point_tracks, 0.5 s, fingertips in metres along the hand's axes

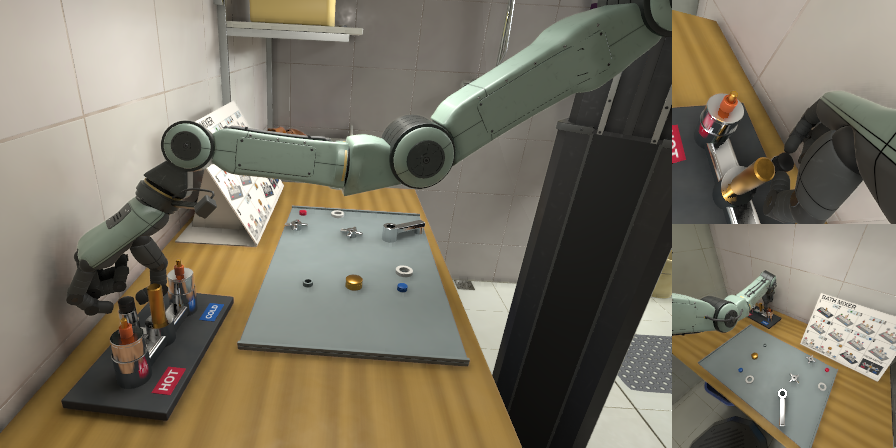R -318 126 627, -5 91 41, -84 18 -51, 15, tips 22 32 129, 23 80 131, 8 52 87, -13 48 77. Base. Camera 456, 5 -91 -41
0: (110.8, 234.9, 0.578)
1: (137.3, 303.0, 0.636)
2: (111.5, 309.7, 0.619)
3 thumb: (0.022, 0.032, 0.129)
4 index: (0.023, 0.080, 0.131)
5 middle: (0.008, 0.052, 0.087)
6 ring: (-0.013, 0.048, 0.077)
base: (0.000, 0.000, 0.000)

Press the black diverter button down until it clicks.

0: (110.2, 226.3, 0.573)
1: (136.6, 295.7, 0.632)
2: (111.2, 302.1, 0.614)
3 thumb: (0.022, 0.032, 0.128)
5 middle: (0.008, 0.053, 0.089)
6 ring: (-0.013, 0.049, 0.079)
